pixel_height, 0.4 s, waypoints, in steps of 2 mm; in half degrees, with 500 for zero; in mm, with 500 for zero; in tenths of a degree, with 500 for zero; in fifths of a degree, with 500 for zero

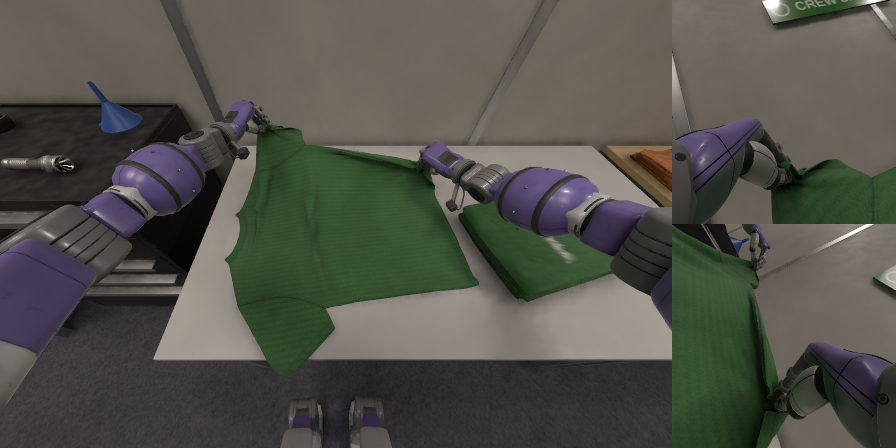R 266 452 555, 0 73 69, -65 -52 55, 0, tips 14 38 124, 21 50 126, 3 49 125, -12 47 122. L -203 360 617, 35 67 65, -9 71 -70, 0, tips 13 -42 125, 23 -50 126, 8 -53 127, -13 -47 121. Base. Head 0 54. Camera 1358, 0 81 59, 100 0 0

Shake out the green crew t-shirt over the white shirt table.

R419163449503501500500t506534483i498478490m502491495r500500500 L267123496502498501500t506466481i495521489m497513492
